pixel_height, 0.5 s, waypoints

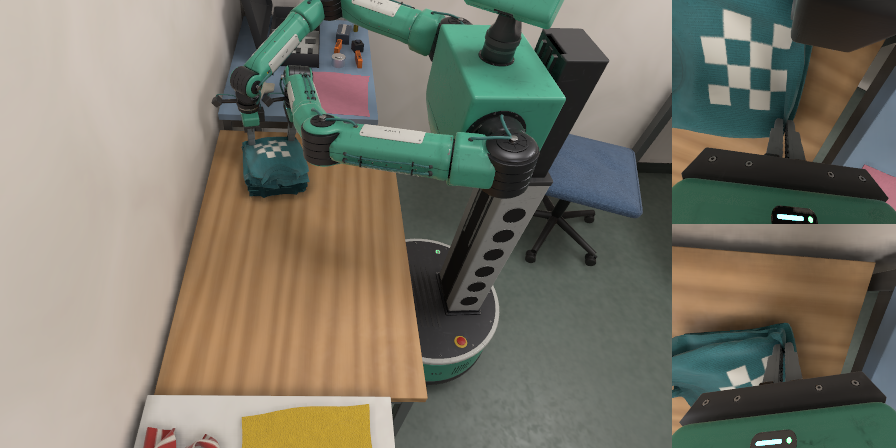R -223 933 1135, -2 100 -1, -26 1 97, 5. L -98 934 1166, -12 99 -4, -25 1 97, 4. Base. Camera 999, 4 76 65, 100 -5 0

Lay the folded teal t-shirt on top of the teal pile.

R250138065501500500515 L290134064500500500516 B500500500
